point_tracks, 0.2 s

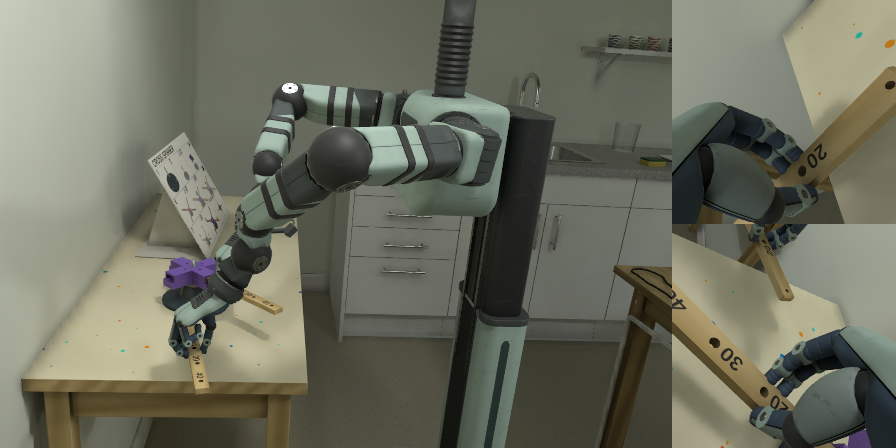R -214 134 1273, -4 96 27, -65 19 -74, 16, tips 13 24 104, 21 52 105, 6 53 105, -9 36 47. L -252 220 1064, -7 95 30, 93 -5 38, 17, tips 12 -23 104, 20 -52 105, 5 -53 105, -8 -36 47. Base. Camera 620, 7 -95 -31
0: (232.9, 232.2, 1.240)
1: (240.2, 284.3, 1.287)
2: (226.8, 288.9, 1.260)
3: (0.013, 0.024, 0.104)
4: (0.021, 0.052, 0.105)
5: (0.006, 0.053, 0.105)
6: (-0.009, 0.036, 0.047)
10: (192.1, 285.3, 1.028)
11: (202.8, 346.5, 1.071)
12: (181.8, 349.2, 1.057)
13: (0.012, -0.023, 0.104)
14: (0.020, -0.052, 0.105)
15: (0.005, -0.053, 0.105)
16: (-0.008, -0.036, 0.047)
base: (0.000, 0.000, 0.000)

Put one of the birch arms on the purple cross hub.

0: (231.0, 232.0, 1.243)
1: (235.6, 284.9, 1.284)
2: (227.7, 287.6, 1.268)
3: (0.015, 0.046, 0.095)
4: (0.019, 0.041, 0.101)
5: (0.005, 0.042, 0.101)
6: (-0.009, 0.037, 0.047)
10: (192.1, 285.2, 1.028)
11: (198.6, 346.9, 1.068)
12: (186.1, 348.5, 1.060)
13: (0.015, -0.044, 0.097)
14: (0.018, -0.041, 0.101)
15: (0.004, -0.044, 0.101)
16: (-0.008, -0.035, 0.048)
